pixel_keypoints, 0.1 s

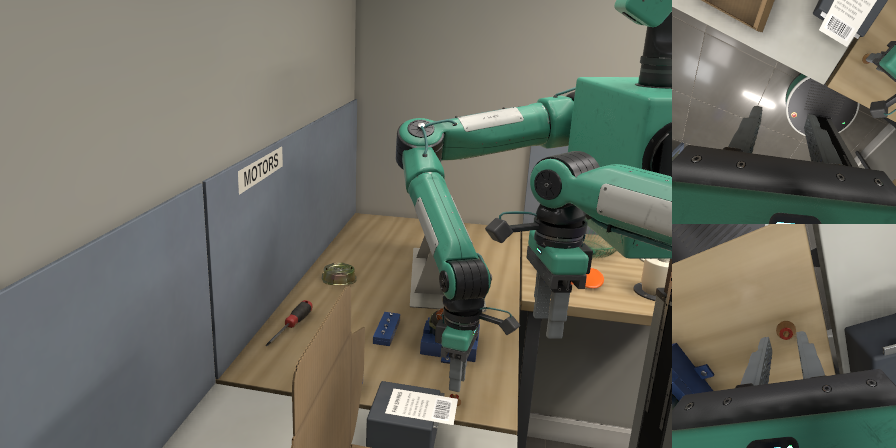R 231 299 1210, -1 95 32, -39 29 -87, 30. L 306 138 913, -1 95 32, -1 -32 95, 51. Base. Camera 1563, 0 -95 -32

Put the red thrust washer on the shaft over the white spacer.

R622652502621726502615746502 L719525500 B500500500
